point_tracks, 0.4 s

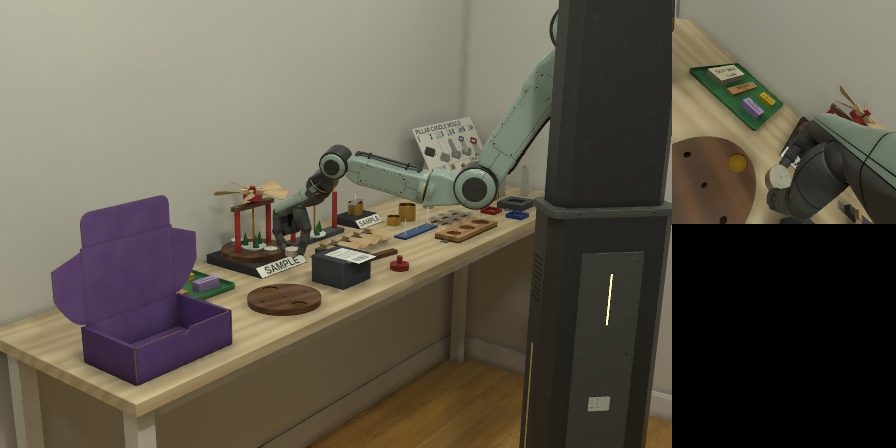R -112 58 2093, 0 96 27, -85 -14 51, 20, tips 20 28 149, 20 80 150, 8 54 78, -13 50 70. Base. Camera 735, 0 -96 -27
0: (290.0, 200.2, 2.060)
1: (297.4, 247.0, 2.083)
2: (284.6, 244.6, 2.103)
3: (0.020, 0.028, 0.149)
4: (0.020, 0.080, 0.150)
5: (0.008, 0.054, 0.078)
6: (-0.013, 0.050, 0.070)
base: (0.000, 0.000, 0.000)

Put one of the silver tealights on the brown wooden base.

0: (268.3, 220.4, 2.033)
1: (273.1, 267.1, 2.059)
2: (265.4, 265.5, 2.071)
3: (0.020, 0.036, 0.148)
4: (0.021, 0.072, 0.149)
